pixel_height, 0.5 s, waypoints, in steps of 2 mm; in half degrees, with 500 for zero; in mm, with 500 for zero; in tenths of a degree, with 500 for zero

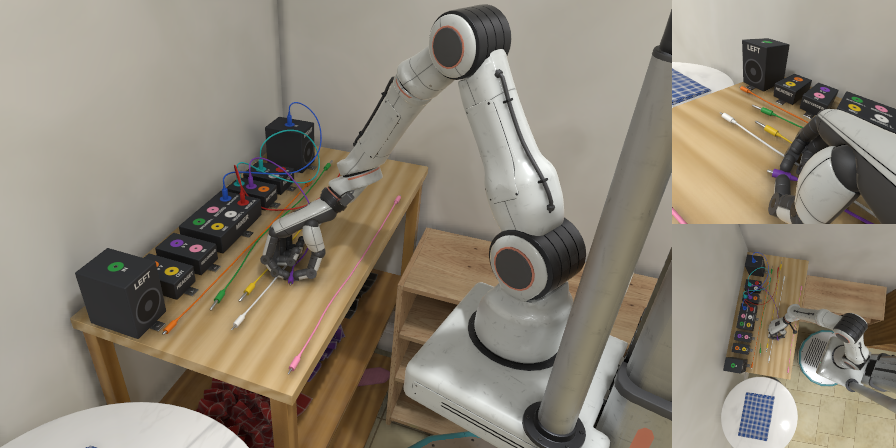R -96 782 960, -7 91 -42, -99 -2 12, 0, tips 25 52 154, 27 78 156, 9 61 103, -14 57 92, -30 56 83. Base. Camera 1620, 0 55 84, 100 -1 0

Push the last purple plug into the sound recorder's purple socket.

R289277422500500500501t500509496i501492496m500500491r500501492l501502493 B500500500
